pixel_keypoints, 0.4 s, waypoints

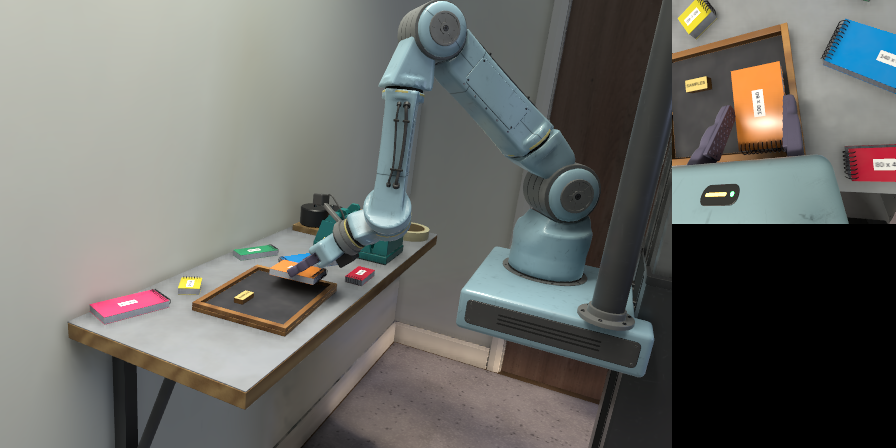R -54 73 1074, -77 47 43, 37 -23 90, 58. Camera 1229, 9 -96 -28

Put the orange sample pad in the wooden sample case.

R519521502465570508479555497
